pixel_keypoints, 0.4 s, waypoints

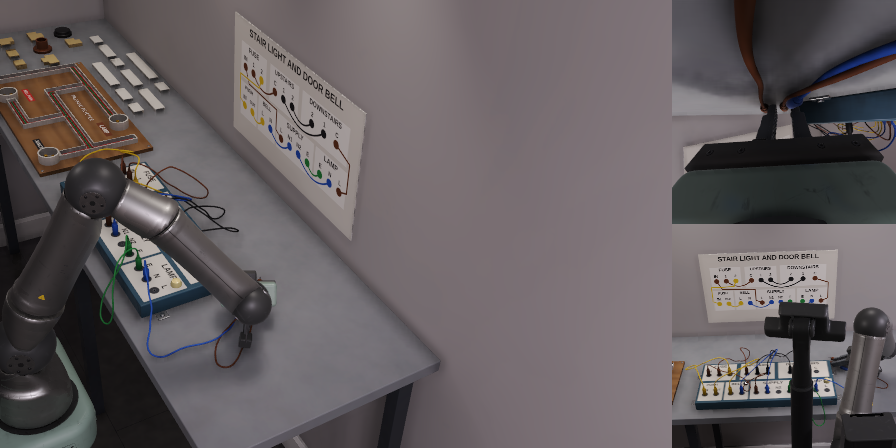R -192 133 1738, -15 -8 99, -99 0 -15, 20. Base. Camera 1168, 9 -80 -59

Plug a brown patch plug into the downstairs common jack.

R413605500414591499406591501 B500500500
